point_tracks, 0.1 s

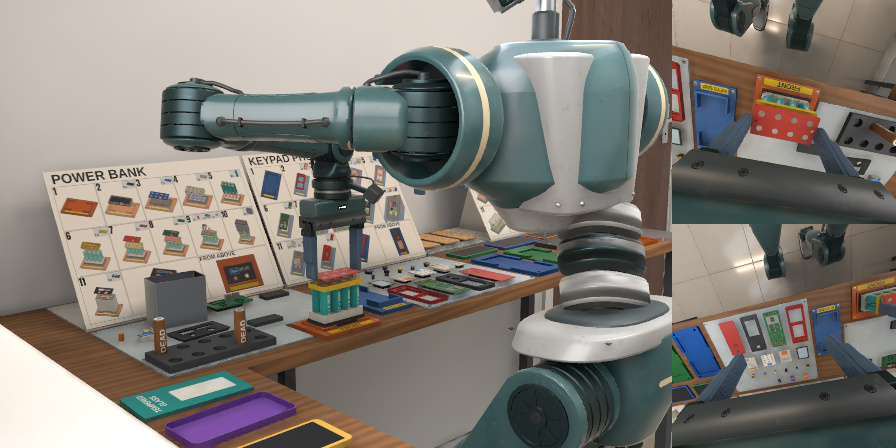R 200 -74 1456, 2 98 17, -76 13 -64, 110. L -3 74 1314, 2 98 17, -76 13 -63, 86. Base. Camera 402, -2 -98 -17
0: (440.9, 120.2, 1.435)
1: (463.0, 180.9, 1.497)
2: (416.9, 187.4, 1.414)
10: (331.7, 196.8, 1.293)
11: (308.8, 271.5, 1.280)
12: (356.3, 261.4, 1.348)
base: (0.000, 0.000, 0.000)

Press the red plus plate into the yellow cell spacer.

0: (440.9, 120.2, 1.435)
1: (463.0, 180.9, 1.497)
2: (416.8, 187.4, 1.414)
10: (331.7, 201.0, 1.294)
11: (310.3, 275.4, 1.283)
12: (355.1, 265.5, 1.347)
